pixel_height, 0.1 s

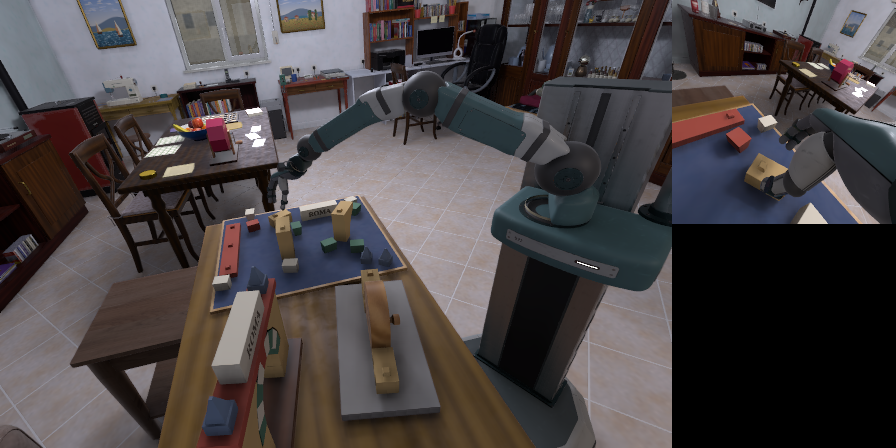R -244 498 961, -27 94 -22, -63 0 78, 56, tips 15 11 125, 21 82 126, 4 82 126. Base. Camera 589, -5 53 85, 100 9 0

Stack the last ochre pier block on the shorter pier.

R277206076500500500499t500500500i500501500m500500500
